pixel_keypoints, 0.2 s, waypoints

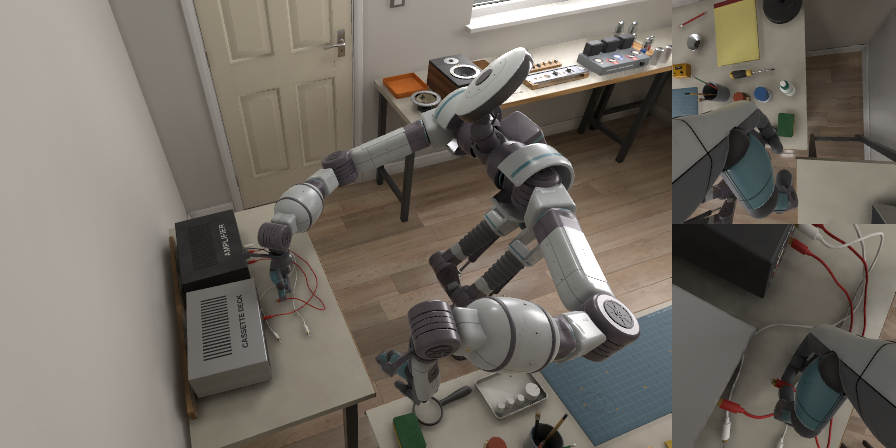R -173 260 1517, 19 98 0, -4 1 100, 0, tips 24 45 132, 27 69 135, 9 56 79. L 122 334 1004, -49 19 85, -60 -78 -17, 16, tips 24 -33 133, 25 -84 135, 8 -54 93. Base. Camera 1277, -4 -71 -70

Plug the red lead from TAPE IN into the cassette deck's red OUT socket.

R433565497440618497440616497t503520490i505479485m500500500 L589731500548712499559732500t500500500i500499500m500500500 B500500500
